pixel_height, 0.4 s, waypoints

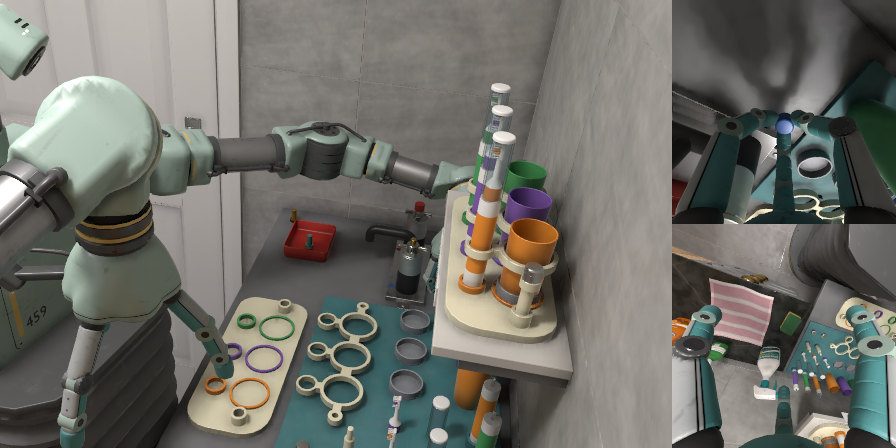R -158 445 434, 0 100 0, 37 0 93, 142, tips 0 -82 147, 71 41 147, -71 41 147. L 279 802 1046, 0 100 0, 77 0 -64, 16, tips 0 17 146, 14 -8 146, -13 -8 146. Base. Camera 841, 3 53 85, 100 -7 0

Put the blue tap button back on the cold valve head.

R133369396500500500500 L444242148500500500485t500492497i489506494m510506495 B500500500
